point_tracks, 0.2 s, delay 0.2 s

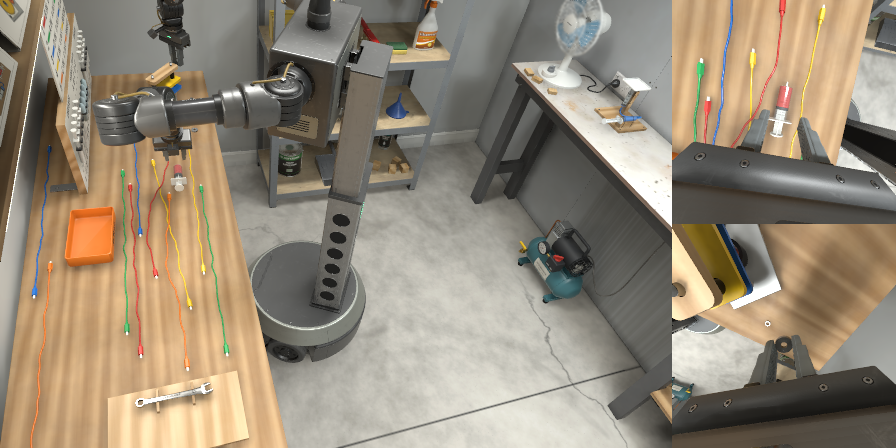R -601 -618 1912, -11 67 73, -85 -45 28, 23. L -514 -217 1612, -20 39 90, 96 -10 25, 40. Base. Camera 2050, 12 -68 -73
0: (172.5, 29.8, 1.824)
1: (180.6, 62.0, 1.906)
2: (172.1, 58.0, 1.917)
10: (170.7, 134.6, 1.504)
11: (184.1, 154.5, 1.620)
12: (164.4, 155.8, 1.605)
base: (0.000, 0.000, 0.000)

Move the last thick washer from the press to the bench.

0: (176.8, 52.4, 1.911)
1: (183.2, 82.1, 1.992)
2: (177.2, 78.5, 2.004)
10: (170.6, 134.7, 1.504)
11: (184.1, 154.6, 1.620)
12: (164.4, 155.9, 1.605)
